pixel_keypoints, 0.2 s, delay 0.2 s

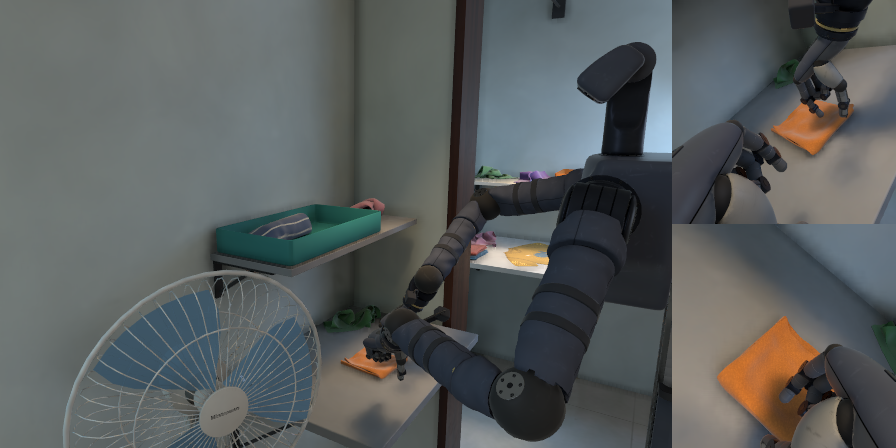R 161 347 1310, 10 99 4, -89 7 45, 20, tips 15 22 124, 15 71 125, 6 43 74, -10 40 66, -22 39 60. L 131 324 1116, 15 87 47, 40 38 -84, 33, tips 15 -13 124, 15 -80 125, 6 -44 75, -10 -40 66, -21 -39 59. Base. Camera 1419, 0 -98 -21

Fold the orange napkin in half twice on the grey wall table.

R553634503565701504551698504t500500500i500500501m500500500r500500500l500500500 L550649500562721497549697503t500500500i500500500m500500499r500500500l500500500 B500500500
